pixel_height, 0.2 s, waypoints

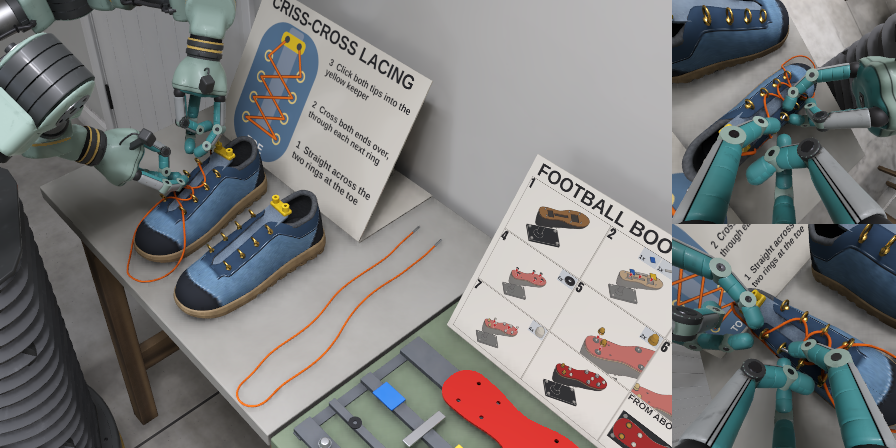R -265 904 1052, 72 61 31, -34 71 -62, 19, tips 0 24 114, 13 7 145, -11 6 147. L -242 866 1079, -17 84 -51, -69 -47 -55, 21, tips 0 -28 102, 12 -7 147, -11 -7 146. Base. Camera 1000, 0 70 72, 100 0 0

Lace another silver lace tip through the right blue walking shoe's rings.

R179174095500500500496t500500500i492499501m500500500 L191146133500500500501t500500498i500499500m500500500 B500500500
